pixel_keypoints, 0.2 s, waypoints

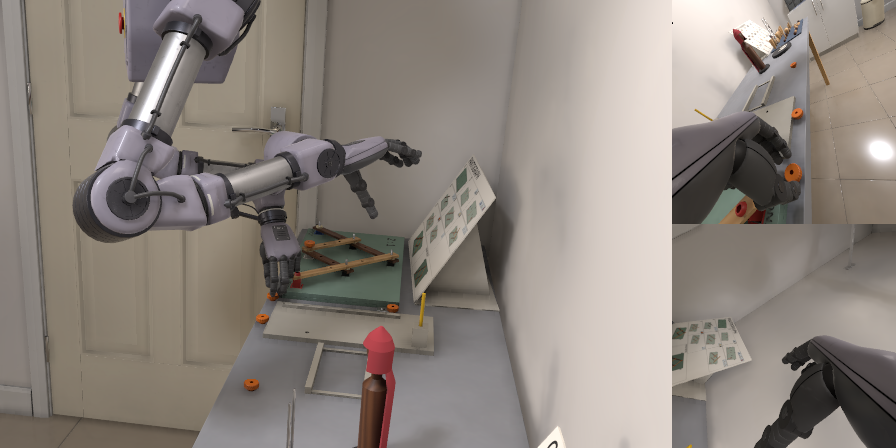R 91 -67 1323, 61 62 49, 48 -78 40, 96, tips 15 -12 123, 26 105 124, 5 106 125, -16 106 122, -40 102 103. L -140 138 1661, -6 95 31, -39 -31 87, 32, tips 15 -23 124, 23 -70 125, 5 -70 125, -11 -40 66, -27 -37 59. Base. Camera 690, 6 -95 -31

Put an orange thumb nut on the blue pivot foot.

R510374500i500500500m500500500r500500500 L439526504434595502440608505t500499500i500500500m500501500r500500499l500500500 B500500500
